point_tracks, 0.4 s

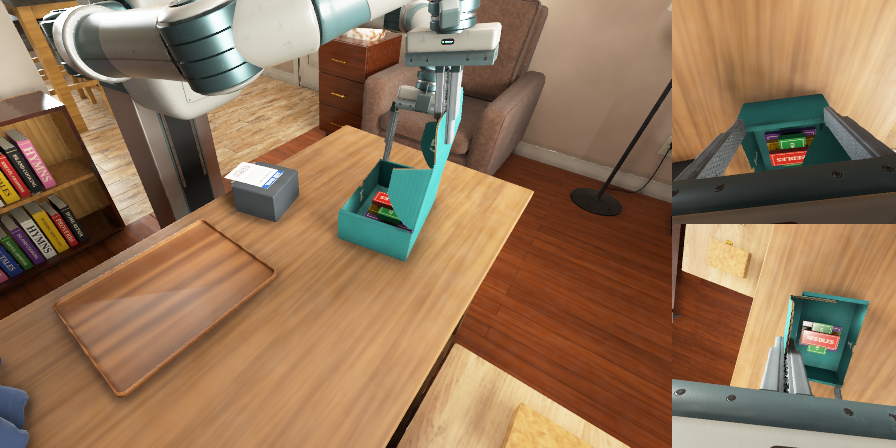R 190 -155 602, 12 80 59, -88 -18 43, 2. L 186 -153 845, -14 88 44, 90 30 -31, 118. Base. Camera 522, 2 -75 -66
0: (449.0, 60.1, 0.531)
1: (450.7, 134.7, 0.597)
2: (437.7, 133.9, 0.606)
10: (423.3, 110.2, 0.792)
11: (438.9, 167.8, 0.824)
12: (384.2, 154.0, 0.867)
base: (0.000, 0.000, 0.000)

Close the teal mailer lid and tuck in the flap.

0: (407.8, 82.5, 0.578)
1: (452.0, 137.5, 0.599)
2: (438.3, 144.6, 0.617)
10: (421.1, 115.6, 0.799)
11: (436.8, 172.4, 0.831)
12: (382.8, 158.2, 0.877)
base: (0.000, 0.000, 0.001)
